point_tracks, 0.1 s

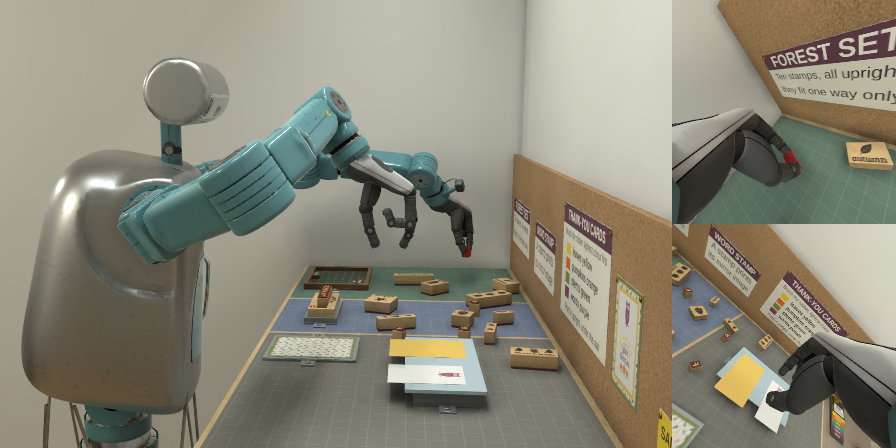R 85 25 1182, 0 99 15, 99 2 -11, 17, tips 15 24 124, 16 69 126, 6 44 74. L 310 53 1784, 22 98 1, -56 14 -82, 7, tips 15 -30 124, 15 -60 126, 7 -44 65. Base. Camera 1276, 0 -99 -16
0: (389.6, 162.6, 1.164)
1: (376.8, 238.4, 1.184)
2: (400.5, 238.8, 1.180)
3: (0.015, 0.024, 0.124)
4: (0.016, 0.069, 0.126)
5: (0.006, 0.044, 0.074)
10: (454.2, 196.1, 1.782)
11: (462.7, 246.1, 1.773)
12: (467.5, 244.3, 1.795)
13: (0.015, -0.030, 0.124)
14: (0.015, -0.060, 0.126)
15: (0.007, -0.044, 0.065)
base: (0.000, 0.000, 0.000)

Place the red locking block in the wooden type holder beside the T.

0: (389.5, 162.5, 1.164)
1: (376.6, 238.2, 1.185)
2: (400.5, 238.6, 1.181)
4: (0.015, 0.070, 0.126)
10: (448.0, 190.5, 1.764)
11: (453.5, 241.2, 1.753)
12: (459.3, 240.3, 1.765)
13: (0.016, -0.039, 0.122)
14: (0.017, -0.052, 0.123)
15: (0.007, -0.044, 0.063)
